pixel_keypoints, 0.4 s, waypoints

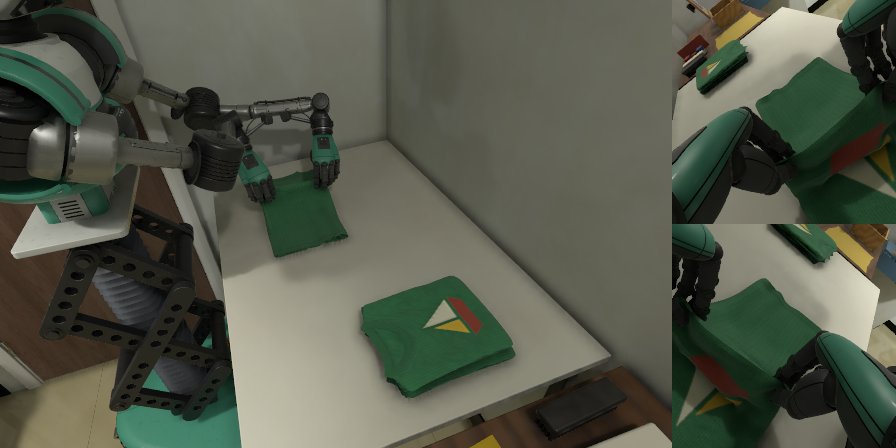R -188 -81 1060, 17 68 71, 51 56 -65, 2, tips 15 34 125, 22 51 126, 4 52 125, -13 48 122, -28 49 109. L -51 -119 1092, -5 81 59, -16 -59 79, 3, tips 15 -35 125, 22 -53 126, 3 -54 126, -13 -48 122, -27 -49 109. Base. Camera 1419, -8 -78 -62

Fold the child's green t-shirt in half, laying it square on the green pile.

R416385491429435489431438494t505541478i497477488m501490495r500499500l500501500 L480360491478417488479421494t506459479i497524489m502511495r500500501l500499500 B500499500
